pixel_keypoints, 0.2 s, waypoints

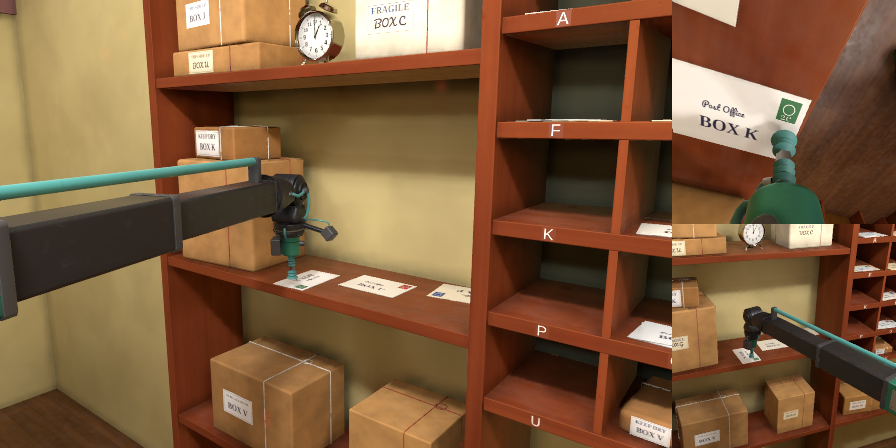R -95 117 1176, 3 97 24, -11 24 -96, 40. Camera 1314, -1 -98 -19

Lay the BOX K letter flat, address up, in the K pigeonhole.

R455513511457590489456594522
